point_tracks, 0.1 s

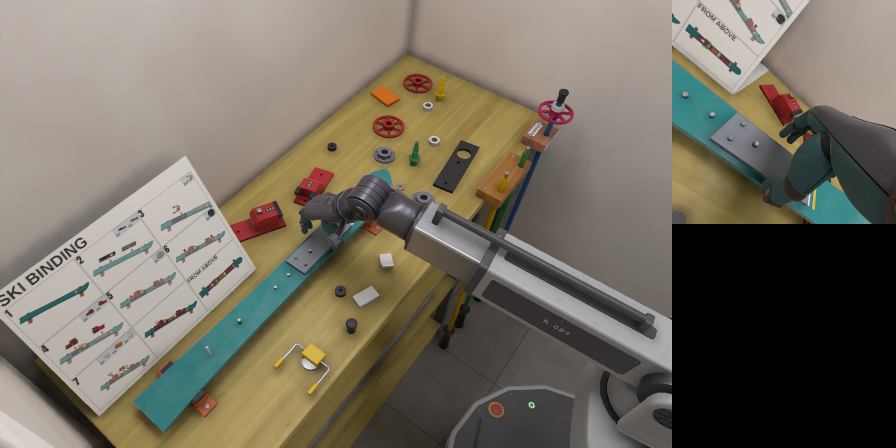R -35 25 1186, 0 59 81, -79 -50 37, 66, tips 15 6 122, 24 86 123, 6 86 123, -8 29 68, -17 30 59. Base. Camera 1019, 0 -61 -79
0: (317.8, 200.6, 1.089)
1: (334.5, 244.3, 1.170)
2: (304.6, 224.9, 1.202)
3: (0.015, 0.006, 0.122)
4: (0.024, 0.086, 0.123)
5: (0.006, 0.086, 0.123)
6: (-0.008, 0.029, 0.068)
7: (-0.017, 0.030, 0.059)
base: (0.000, 0.000, 0.000)

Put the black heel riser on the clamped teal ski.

0: (332.7, 190.5, 1.077)
1: (346.3, 235.3, 1.163)
2: (310.7, 210.1, 1.191)
3: (0.015, -0.001, 0.122)
4: (0.024, 0.095, 0.122)
5: (0.006, 0.096, 0.123)
6: (-0.008, 0.029, 0.071)
7: (-0.017, 0.031, 0.068)
